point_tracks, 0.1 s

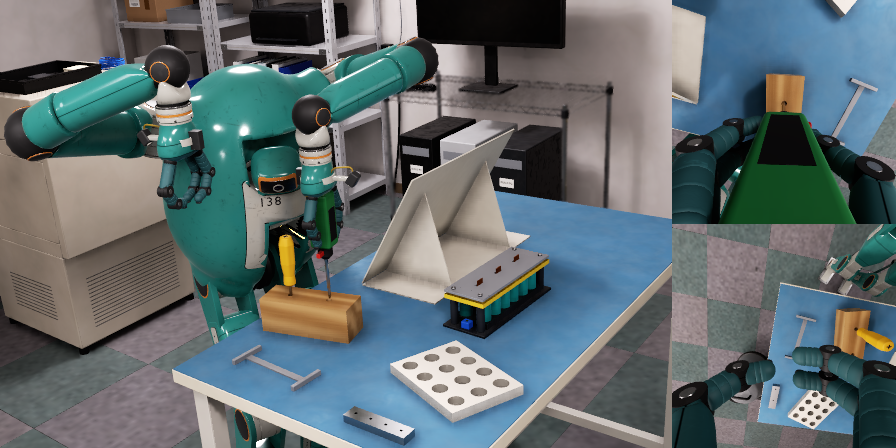R -251 -32 1445, 9 93 35, 43 -36 83, 14, tips 0 -16 129, 12 15 131, -12 15 131. L -24 22 1609, 9 93 35, -43 35 -83, 36, tips 0 27 145, 12 -26 146, -12 -26 146. Base. Camera 793, -8 -93 -35
0: (177.1, 136.0, 1.402)
1: (182.0, 207.6, 1.431)
2: (193.5, 200.9, 1.459)
3: (0.000, -0.016, 0.129)
4: (0.012, 0.015, 0.131)
5: (-0.012, 0.015, 0.131)
10: (316.6, 174.4, 1.567)
11: (316.0, 240.1, 1.586)
12: (328.9, 229.4, 1.632)
13: (0.000, 0.027, 0.145)
14: (0.012, -0.026, 0.146)
15: (-0.012, -0.026, 0.146)
base: (0.000, 0.000, 0.000)

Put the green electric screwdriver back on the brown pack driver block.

0: (177.2, 136.2, 1.403)
1: (182.1, 207.8, 1.431)
2: (193.5, 201.1, 1.459)
3: (0.000, -0.016, 0.130)
4: (0.012, 0.014, 0.131)
10: (316.5, 178.0, 1.569)
11: (317.6, 242.2, 1.594)
12: (327.0, 234.3, 1.628)
13: (0.000, 0.003, 0.136)
14: (0.012, -0.007, 0.141)
15: (-0.012, -0.007, 0.141)
